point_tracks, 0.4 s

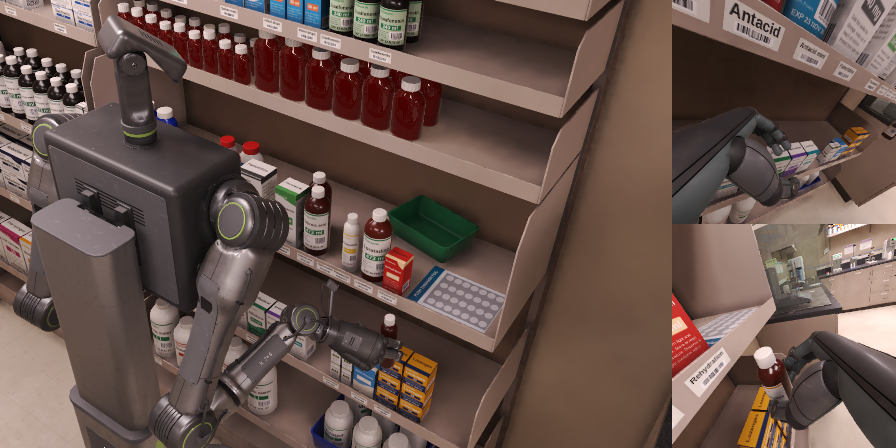R 122 283 1609, 50 22 84, 76 35 -54, 34, tips 18 27 148, 27 79 150, 7 79 149, -12 51 67, -26 50 60. L -337 142 1890, 58 81 -12, -69 40 -60, 44, tips 18 -25 148, 28 -86 149, 8 -87 149, -12 -48 78, -25 -46 71. Camera 2189, 4 -81 -59
0: (363.2, 337.7, 1.509)
1: (377.3, 336.7, 1.624)
2: (395.7, 346.9, 1.595)
3: (0.018, 0.027, 0.148)
4: (0.027, 0.079, 0.150)
5: (0.007, 0.079, 0.149)
6: (-0.012, 0.051, 0.067)
7: (-0.026, 0.050, 0.060)
10: (190.7, 239.0, 1.904)
11: (205.1, 279.0, 1.871)
12: (223.4, 268.7, 1.909)
13: (0.018, -0.025, 0.148)
14: (0.028, -0.086, 0.149)
15: (0.008, -0.087, 0.149)
16: (-0.012, -0.048, 0.078)
17: (-0.025, -0.046, 0.071)

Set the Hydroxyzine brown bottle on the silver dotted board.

0: (374.3, 329.0, 1.471)
1: (406.0, 335.9, 1.560)
2: (416.0, 344.9, 1.528)
3: (0.021, 0.048, 0.143)
4: (0.026, 0.066, 0.146)
5: (0.007, 0.072, 0.146)
6: (-0.012, 0.051, 0.066)
7: (-0.025, 0.049, 0.061)
10: (190.7, 238.9, 1.904)
11: (205.1, 279.0, 1.871)
12: (223.4, 268.7, 1.909)
13: (0.018, -0.024, 0.148)
15: (0.008, -0.086, 0.150)
